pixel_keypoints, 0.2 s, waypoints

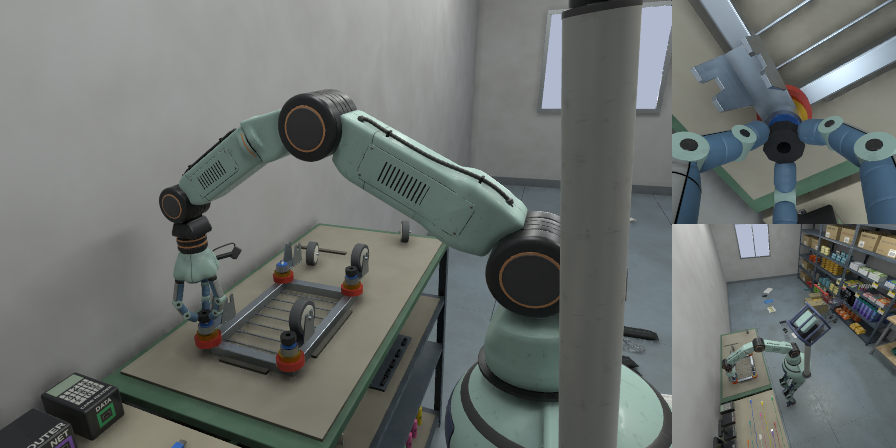R -286 191 979, 5 94 34, 9 33 -94, 26, tips 0 -21 146, 19 10 146, -18 11 146. Base. Camera 607, -4 -94 -34

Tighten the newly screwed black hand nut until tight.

R360553500373623492363634508t500511496i485492493m513491493
